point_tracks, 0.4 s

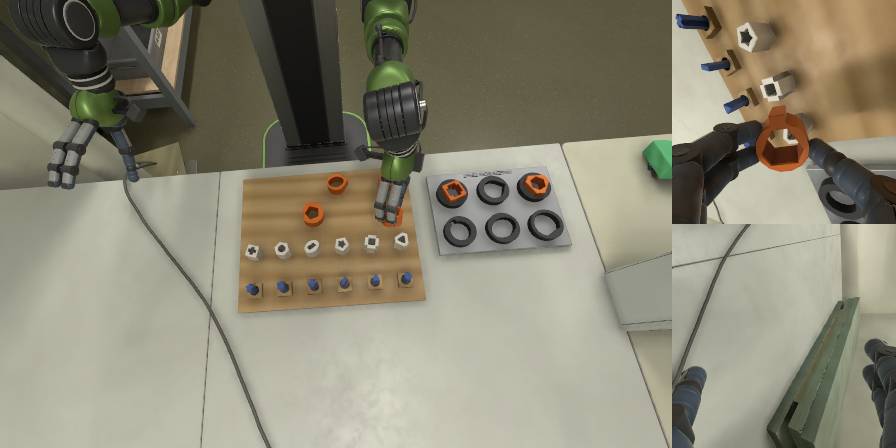R -408 -83 577, -12 97 20, -15 18 -97, 126, tips 0 -75 146, 12 74 147, -12 74 147. L 116 -28 673, 0 78 63, 47 -55 69, 35, tips 0 27 144, 12 -26 146, -12 -26 146. Base. Camera 742, -6 -35 -93
0: (99.4, 103.4, 0.553)
1: (132.0, 173.7, 0.648)
2: (61.0, 177.6, 0.506)
3: (0.000, -0.075, 0.146)
4: (0.012, 0.074, 0.147)
5: (-0.012, 0.074, 0.147)
10: (399.1, 155.7, 0.598)
11: (396.6, 202.4, 0.692)
12: (387.0, 216.6, 0.654)
13: (0.000, 0.027, 0.144)
14: (0.012, -0.026, 0.146)
15: (-0.012, -0.026, 0.146)
base: (0.000, 0.000, 0.000)

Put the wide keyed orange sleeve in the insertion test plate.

10: (423.9, 165.0, 0.585)
11: (420.6, 206.8, 0.684)
12: (408.7, 217.3, 0.666)
13: (0.000, 0.010, 0.139)
14: (0.012, -0.013, 0.143)
15: (-0.012, -0.013, 0.143)
